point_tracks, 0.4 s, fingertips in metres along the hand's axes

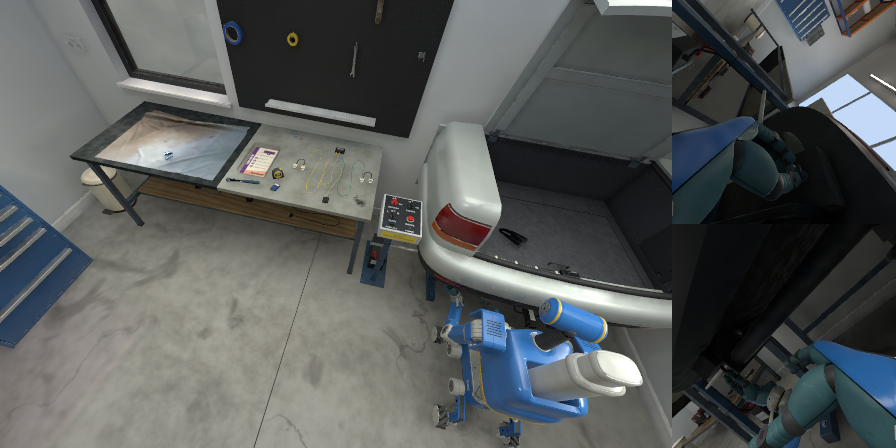R 935 545 1713, -94 -30 14, 32 -73 61, 96, tips 15 -12 123, 21 106 124, 4 106 125. L 768 380 1737, 7 -62 -78, 85 45 -28, 11, tips 16 -32 124, 24 -60 124, 6 -57 123. Base. Camera 1705, 8 -62 -78
0: (500.4, 314.7, 1.696)
1: (481.2, 316.7, 1.678)
2: (481.0, 300.0, 1.748)
3 thumb: (0.015, -0.012, 0.123)
4 index: (0.021, 0.106, 0.124)
5 middle: (0.004, 0.106, 0.125)
10: (446.0, 289.4, 1.831)
11: (455.6, 282.7, 1.733)
12: (450.9, 280.2, 1.742)
13 thumb: (0.016, -0.032, 0.124)
14 index: (0.024, -0.060, 0.124)
15 middle: (0.006, -0.057, 0.123)
base: (0.000, 0.000, 0.000)

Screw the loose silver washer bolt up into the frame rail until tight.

0: (500.4, 314.7, 1.696)
1: (481.2, 316.7, 1.677)
2: (481.0, 300.0, 1.748)
4 index: (0.021, 0.106, 0.125)
10: (446.0, 289.4, 1.830)
11: (454.0, 283.8, 1.727)
12: (452.6, 279.2, 1.747)
13 thumb: (0.016, -0.031, 0.124)
14 index: (0.023, -0.060, 0.124)
15 middle: (0.006, -0.059, 0.124)
